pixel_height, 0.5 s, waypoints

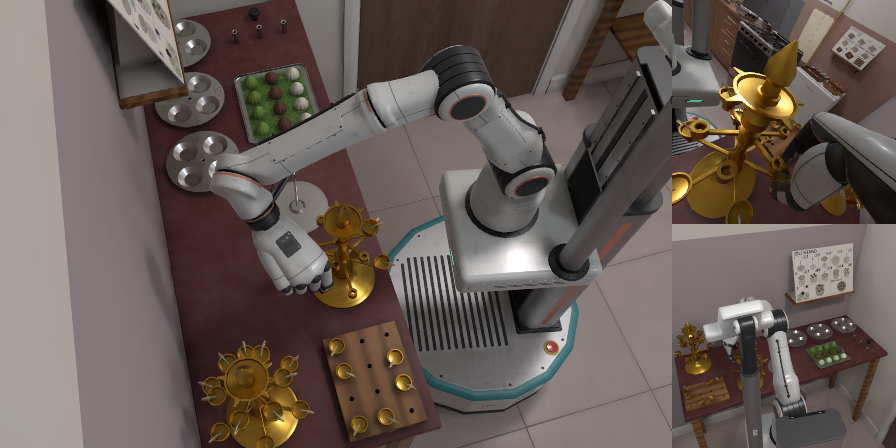R -50 1212 527, 9 100 3, 64 -4 -77, 18, tips 21 40 177, 21 94 179, 10 64 89, -15 61 79, -31 59 72. Base. Camera 1358, 0 88 47, 100 0 0

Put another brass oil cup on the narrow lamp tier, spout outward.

R311276146500500500503t500497500i500503499m500496512r500497508l501496510
